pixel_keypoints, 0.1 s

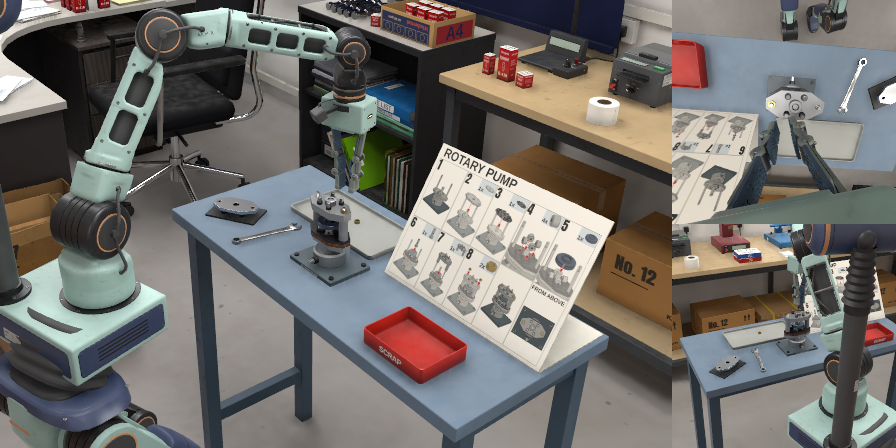R 23 -90 1748, -2 87 49, -85 -27 45, 20. Base. Camera 981, 2 -87 -49

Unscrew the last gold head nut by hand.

R509366487514453485501442490 B500500500
